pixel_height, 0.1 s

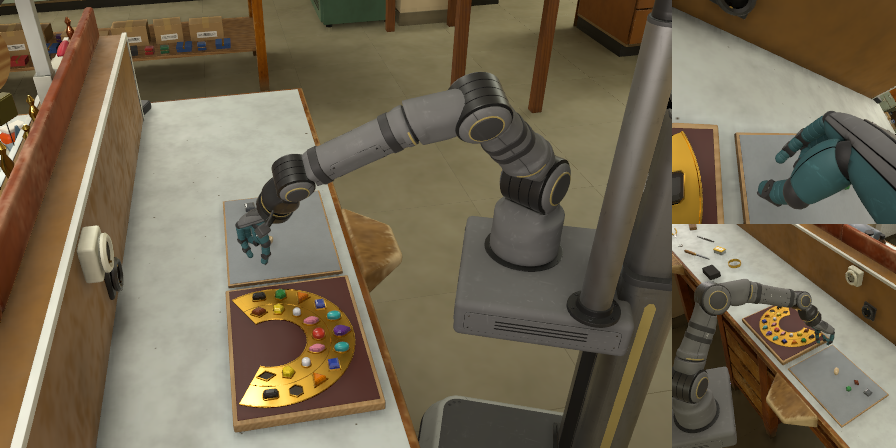R -167 754 985, 5 100 -4, -79 6 61, 13, tips 13 21 105, 13 58 105, 5 37 62. Base. Camera 808, -1 57 82, 100 3 0

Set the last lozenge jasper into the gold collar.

R254234055501491502501t500500500i500500500m500500500 B500500500
